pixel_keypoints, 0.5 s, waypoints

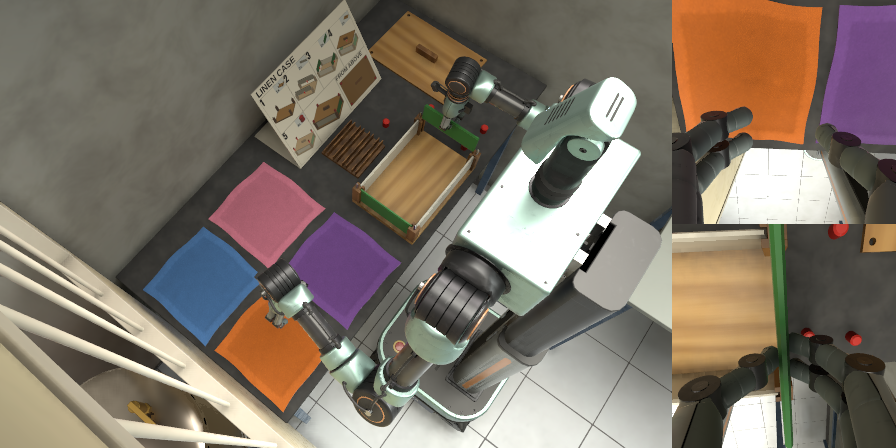R 329 -290 1620, 7 32 95, 63 -75 21, 2, tips 0 -10 145, 12 9 146, -12 9 146. L -115 207 1409, 2 38 92, 62 -73 29, 50, tips 0 34 145, 12 -33 147, -12 -33 146. Base. Camera 2368, -2 -38 -93

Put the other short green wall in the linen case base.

R618317504611351505614346503t500524486i500482491m500482491 L448604500463605501443641499t500500500i500500500m500500500 B500500500
